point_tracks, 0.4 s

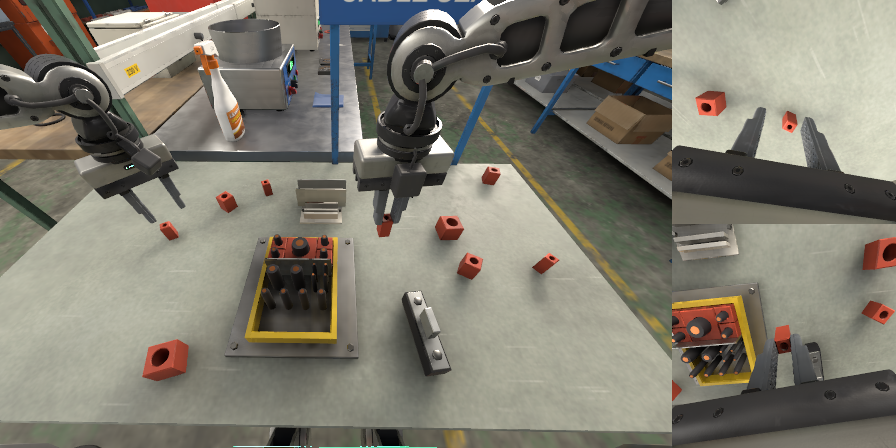R 81 -14 372, 0 66 75, 99 -9 8, 17. L -325 -30 445, 0 66 75, -71 53 -47, 43. Base. Head 0 49. Camera 420, 0 -66 -75
0: (402.3, 145.2, 0.281)
1: (374.5, 215.0, 0.371)
2: (397.4, 212.9, 0.373)
10: (119.5, 150.9, 0.354)
11: (145.2, 216.0, 0.430)
12: (180.1, 199.2, 0.459)
base: (0.000, 0.000, 0.000)
head: (0.001, 0.850)

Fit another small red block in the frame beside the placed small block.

0: (328.4, 171.4, 0.265)
1: (320.3, 236.9, 0.355)
2: (339.6, 236.7, 0.356)
10: (114.3, 163.0, 0.389)
11: (137.8, 219.1, 0.469)
12: (172.4, 207.7, 0.490)
